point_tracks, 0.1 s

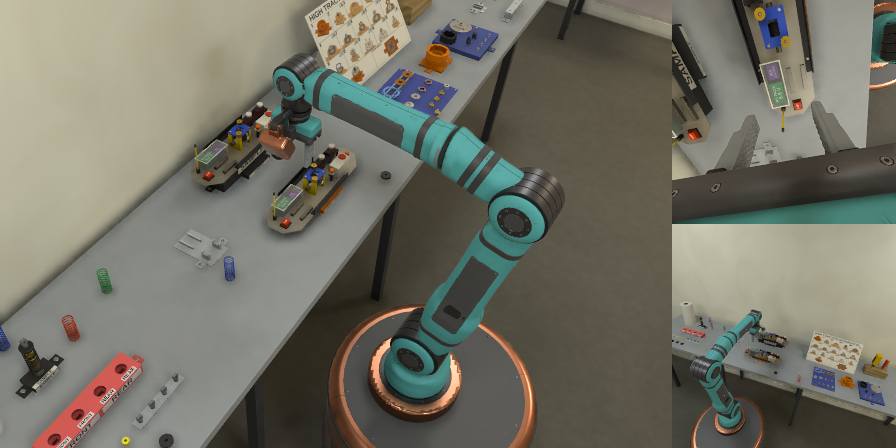R -97 -161 1617, -7 69 72, 86 40 -31, 59. Camera 2125, 6 -68 -73
0: (295.3, 114.8, 1.531)
1: (280.1, 149.1, 1.630)
2: (308.3, 161.5, 1.605)

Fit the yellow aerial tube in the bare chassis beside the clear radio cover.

0: (300.9, 107.1, 1.530)
1: (285.9, 141.8, 1.630)
2: (314.2, 154.0, 1.605)
